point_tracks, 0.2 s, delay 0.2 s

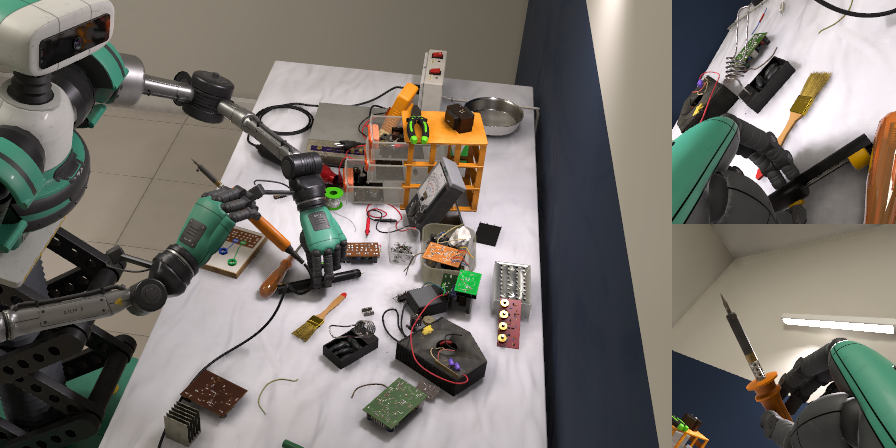R -154 -21 1493, 58 -14 81, 25 -91 -34, 11, tips 22 40 122, 21 69 127, 4 63 127, -12 52 121, -27 57 109. L -36 106 1812, 2 86 50, -38 -46 80, 20, tips 15 -28 124, 24 -63 125, 7 -63 125, -10 -41 62, -22 -40 56. Base. Camera 1181, 4 -80 -59
0: (186.7, 220.6, 1.396)
1: (237.2, 218.9, 1.498)
2: (241.3, 201.3, 1.488)
3: (0.022, 0.040, 0.122)
4: (0.021, 0.069, 0.127)
5: (0.004, 0.063, 0.127)
6: (-0.012, 0.052, 0.121)
7: (-0.027, 0.057, 0.109)
10: (314.5, 224.4, 1.751)
11: (313.0, 272.3, 1.828)
12: (320.4, 282.6, 1.796)
13: (0.015, -0.028, 0.124)
14: (0.024, -0.063, 0.125)
15: (0.007, -0.063, 0.125)
16: (-0.010, -0.041, 0.062)
17: (-0.022, -0.040, 0.056)
base: (0.000, 0.000, 0.000)

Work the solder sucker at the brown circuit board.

0: (186.7, 220.6, 1.396)
1: (238.0, 215.9, 1.496)
2: (240.7, 204.3, 1.489)
3: (0.021, 0.058, 0.114)
4: (0.019, 0.051, 0.122)
5: (0.005, 0.059, 0.126)
6: (-0.013, 0.052, 0.120)
10: (316.6, 227.4, 1.746)
11: (315.0, 274.8, 1.822)
12: (319.6, 282.0, 1.803)
13: (0.015, -0.030, 0.124)
14: (0.024, -0.062, 0.125)
15: (0.007, -0.062, 0.125)
17: (-0.021, -0.040, 0.056)
